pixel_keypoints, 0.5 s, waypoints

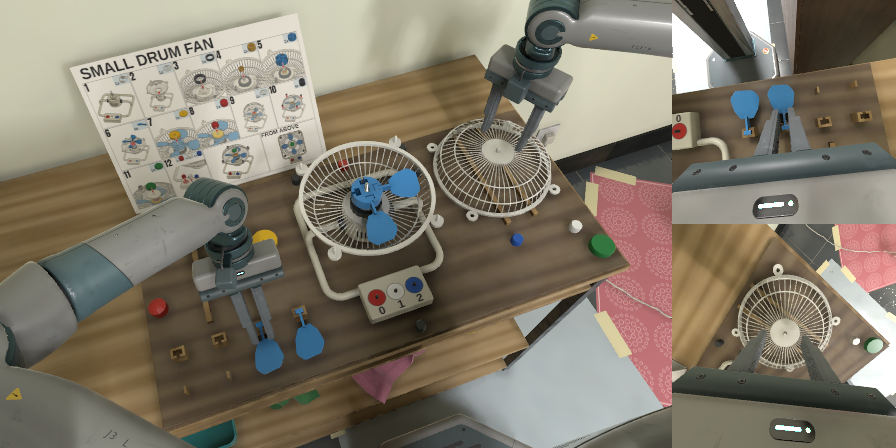R 324 -173 937, 2 51 86, 75 56 -35, 64. L -127 184 825, 16 81 57, -95 29 -15, 16. Base. Camera 849, -2 -51 -86

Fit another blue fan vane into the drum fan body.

R685295500 L405581499419663500430657497 B500500500
